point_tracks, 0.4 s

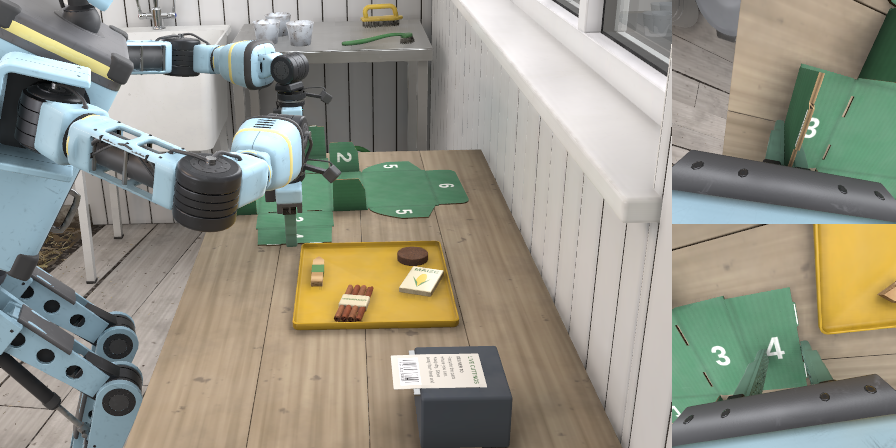R -86 18 1617, 2 87 49, 6 49 -87, 45. L -101 -169 2028, 3 94 34, 4 33 -94, 3. Base. Camera 669, -3 -92 -40
0: (287.3, 176.3, 1.558)
1: (290.2, 223.8, 1.645)
2: (290.7, 240.7, 1.588)
10: (290.7, 104.3, 1.987)
11: (293.2, 154.6, 2.017)
12: (293.2, 152.1, 2.038)
base: (0.000, 0.000, 0.000)

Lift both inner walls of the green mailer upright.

0: (287.2, 176.0, 1.562)
1: (290.0, 223.1, 1.650)
2: (290.5, 240.0, 1.594)
10: (291.1, 106.5, 1.984)
11: (293.6, 156.6, 2.015)
12: (293.5, 154.5, 2.034)
